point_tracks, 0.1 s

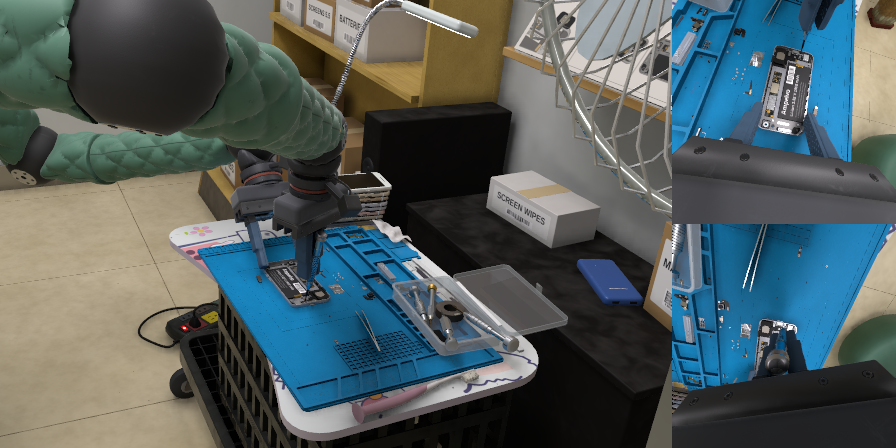R -40 64 1141, -6 90 43, -63 30 -71, 10. L -87 54 1257, 25 94 -22, -89 14 -43, 56. Base. Camera 618, 6 -90 -43
0: (311.1, 191.4, 1.089)
1: (314.0, 263.4, 1.151)
2: (300.8, 270.3, 1.130)
10: (263.8, 186.7, 1.283)
11: (258.9, 260.0, 1.241)
12: (302.7, 252.6, 1.273)
base: (0.000, 0.000, 0.000)

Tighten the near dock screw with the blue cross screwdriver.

0: (311.0, 192.8, 1.089)
1: (313.0, 266.6, 1.145)
2: (301.0, 269.6, 1.135)
10: (263.7, 188.0, 1.284)
11: (258.8, 261.5, 1.241)
12: (302.7, 253.8, 1.274)
